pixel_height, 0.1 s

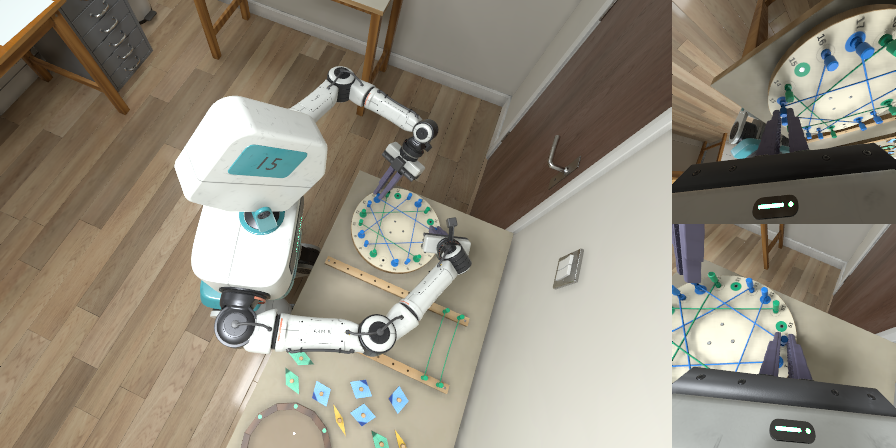R 379 1131 423, 8 79 61, 99 -1 -11, 13. L 200 1119 549, -40 83 -38, 69 0 -73, 13. Base. Camera 1184, 4 93 36, 100 -5 0

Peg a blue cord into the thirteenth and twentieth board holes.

R434229054500500500487 L378194049502500498487 B500500500
